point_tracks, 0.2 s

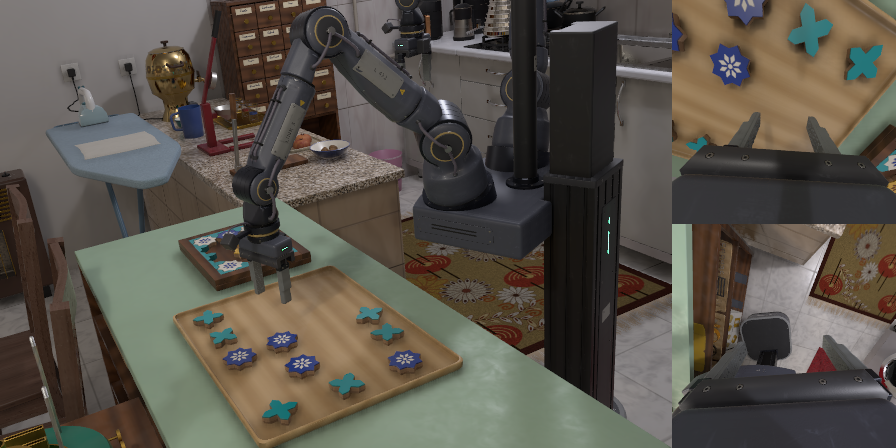R 220 -398 1978, 11 93 36, 63 -35 69, 110. L -126 135 1413, 11 92 37, -73 -18 66, 67. Base. Camera 694, -11 -92 -36
0: (411.3, 35.7, 1.935)
1: (401.0, 84.7, 1.933)
2: (427.1, 75.0, 2.023)
10: (262.6, 235.4, 1.368)
11: (257.0, 285.7, 1.441)
12: (286.5, 296.1, 1.384)
base: (0.000, 0.000, 0.000)

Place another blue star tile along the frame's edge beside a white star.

0: (411.3, 35.6, 1.934)
1: (401.0, 84.7, 1.933)
2: (427.1, 75.0, 2.023)
10: (264.5, 245.0, 1.323)
11: (258.8, 296.5, 1.395)
12: (289.3, 307.7, 1.338)
